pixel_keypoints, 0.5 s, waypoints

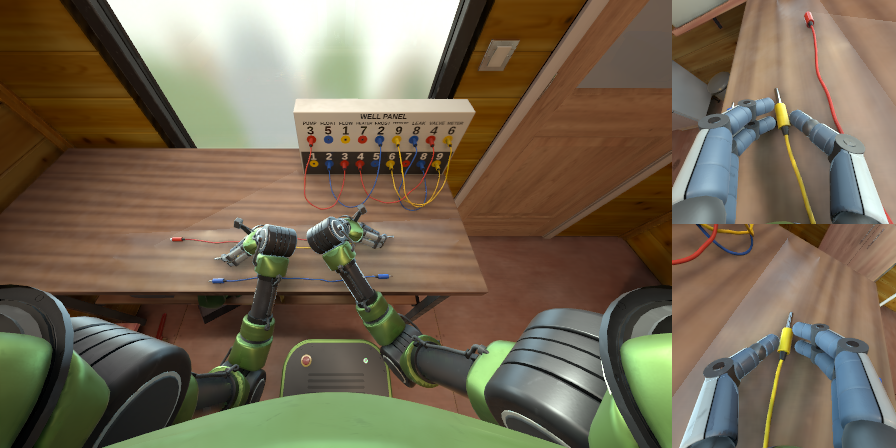R 136 38 723, 83 20 52, 37 50 -78, 15, tips 0 -14 144, 12 18 146, -12 19 147. L -320 92 686, -83 40 38, 12 -55 83, 15, tips 0 15 144, 12 -19 146, -12 -16 147. Base. Head 0 56. Camera 639, 0 -56 -83

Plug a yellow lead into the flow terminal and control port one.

R511506504536510513545523495t500483504i500501500m500499500 L423522504397541495394547514t500468489i500495500m500524491 B501500500
